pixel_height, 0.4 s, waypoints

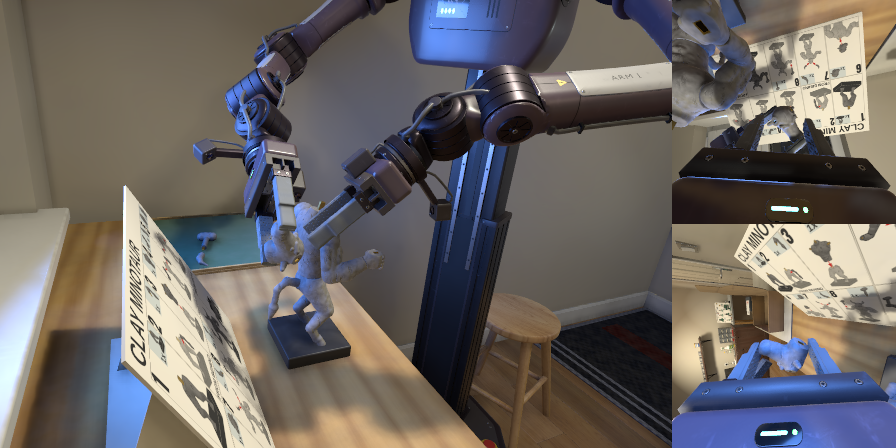R -55 223 514, 22 52 -82, -31 84 45, 67. L -7 214 526, -72 66 -22, 13 -18 -98, 56. Base. Camera 474, 3 36 93, 100 -8 0

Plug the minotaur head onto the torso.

R276238251500500500490 L294249235500500500500 B500500500
